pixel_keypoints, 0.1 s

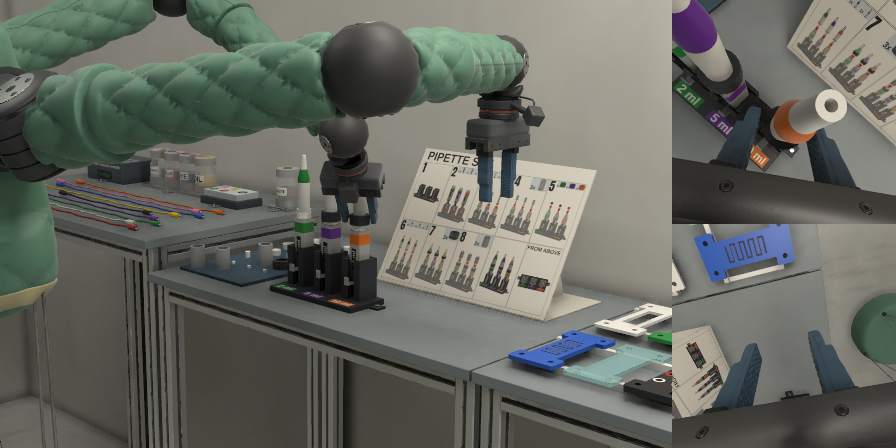R 260 -52 1804, 0 98 21, -71 15 -69, 46. L 45 -16 2114, 15 69 71, 97 5 -25, 45. Camera 591, 0 -98 -20

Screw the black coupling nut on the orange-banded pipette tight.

R661341500 L531419499539485507506487494
